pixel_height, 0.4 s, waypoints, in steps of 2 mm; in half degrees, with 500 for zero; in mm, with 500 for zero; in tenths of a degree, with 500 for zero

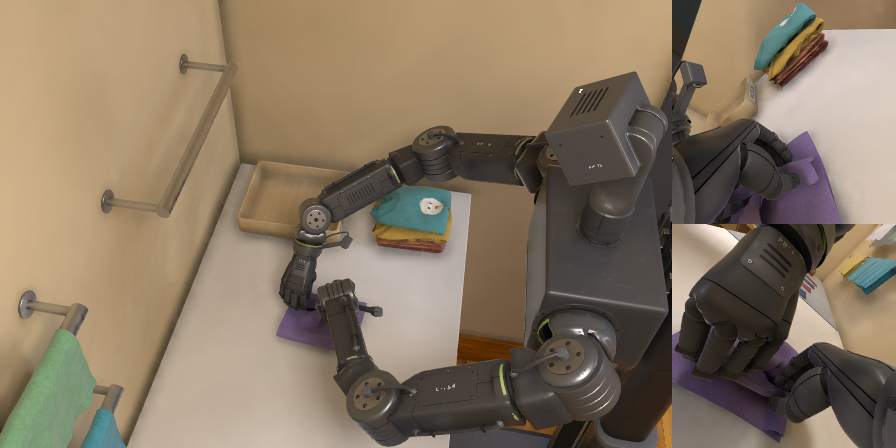R -69 1298 930, 0 100 0, -36 0 -93, 17, tips 12 24 104, 18 54 107, 3 53 105, -11 54 102, -24 56 92. L 23 1300 904, 0 100 0, -6 0 -100, 17, tips 12 -24 104, 17 -54 106, 3 -54 105, -11 -54 102, -24 -55 92. Base. Camera 2121, 0 75 67, 100 0 0

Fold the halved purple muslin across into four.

R306294411501500500503t500498500i500502499m500502500r501501499l500501500 L347304410500500501504t500502500i500499500m500498500r501497500l501497499
